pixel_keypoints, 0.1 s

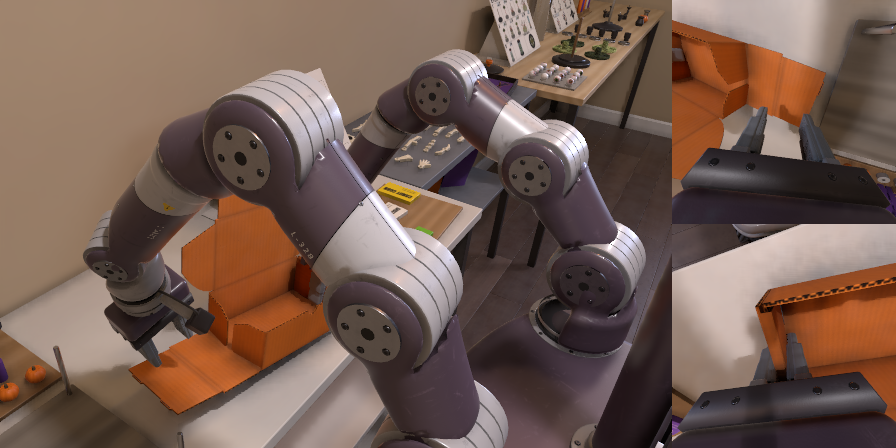R -31 133 1087, -20 87 46, -64 24 -73, 13. L -236 165 804, 0 63 78, -64 60 -49, 46. Base. Camera 1526, 4 -84 -53

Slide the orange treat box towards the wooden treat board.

R496521507488599501480605510 L314599510316693507352645508 B521461500
